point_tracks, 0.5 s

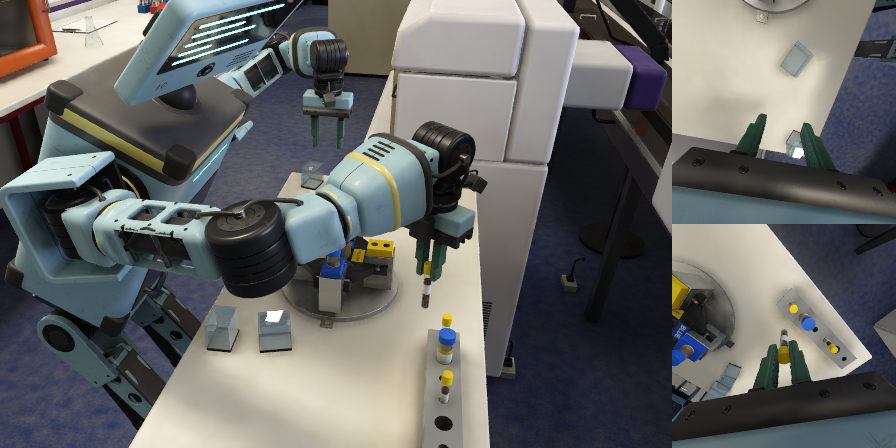R 151 74 902, -1 86 51, 74 35 -58, 15. L -20 -199 1354, -2 86 51, -98 -11 15, 48. Base. Camera 727, 1 -86 -52
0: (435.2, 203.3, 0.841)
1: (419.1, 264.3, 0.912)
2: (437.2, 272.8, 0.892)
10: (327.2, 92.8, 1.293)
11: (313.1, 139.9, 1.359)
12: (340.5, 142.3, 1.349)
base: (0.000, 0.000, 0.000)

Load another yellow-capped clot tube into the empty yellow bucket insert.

0: (400.9, 159.6, 0.939)
1: (389.8, 218.1, 1.008)
2: (402.9, 223.8, 0.991)
10: (327.1, 92.7, 1.293)
11: (313.1, 139.8, 1.359)
12: (340.5, 142.3, 1.349)
